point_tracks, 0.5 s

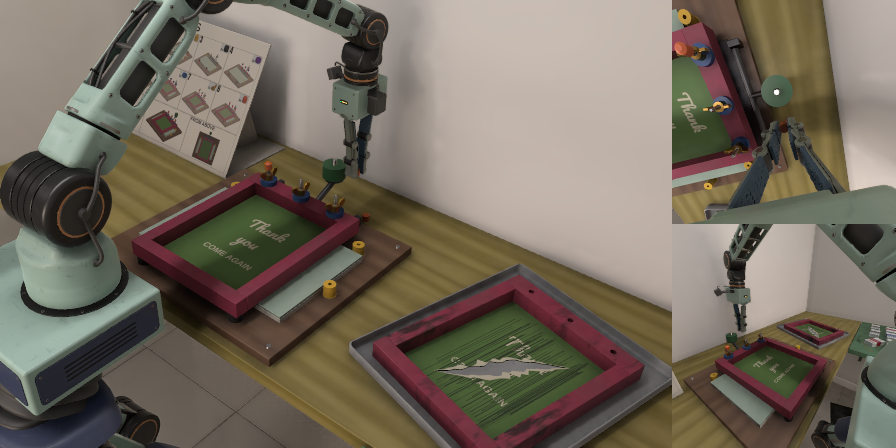R 40 -117 1415, -3 82 57, 63 -42 65, 14. Base. Camera 1621, 3 -83 -56
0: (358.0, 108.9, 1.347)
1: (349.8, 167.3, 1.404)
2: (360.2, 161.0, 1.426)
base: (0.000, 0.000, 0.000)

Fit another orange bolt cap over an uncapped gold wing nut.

0: (319.0, 93.9, 1.320)
1: (313.2, 153.6, 1.379)
2: (322.1, 148.7, 1.396)
